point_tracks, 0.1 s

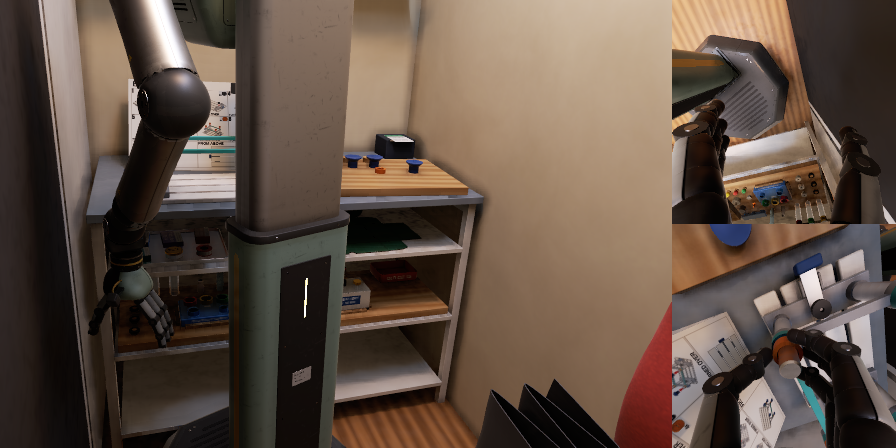R -260 -287 1676, -7 96 28, -1 28 -96, 33, tips 0 -22 145, 23 12 144, 0 29 147, -23 12 144. L -419 219 1134, -8 94 34, -100 -9 2, 126, tips 0 76 145, 23 -74 147, 0 -74 147, -23 -74 147. Base. Camera 1301, 6 -93 -35
0: (249.5, 86.9, 1.642)
1: (250.0, 126.8, 1.701)
2: (247.2, 128.9, 1.650)
3: (0.000, -0.022, 0.145)
4: (0.023, 0.012, 0.144)
5: (0.000, 0.029, 0.147)
6: (-0.023, 0.012, 0.144)
10: (126.6, 277.1, 1.094)
11: (93.8, 327.1, 1.135)
12: (164.8, 333.8, 1.133)
13: (0.000, 0.076, 0.145)
14: (0.023, -0.074, 0.147)
15: (0.000, -0.074, 0.147)
16: (-0.023, -0.074, 0.147)
base: (0.000, 0.000, 0.000)

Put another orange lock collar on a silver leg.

0: (248.4, 84.1, 1.630)
1: (250.0, 123.3, 1.702)
2: (246.3, 127.0, 1.638)
3: (0.000, -0.032, 0.145)
4: (0.023, 0.029, 0.146)
5: (0.000, 0.036, 0.147)
6: (-0.023, 0.029, 0.146)
10: (126.5, 277.2, 1.094)
11: (93.8, 327.2, 1.135)
12: (164.8, 333.8, 1.133)
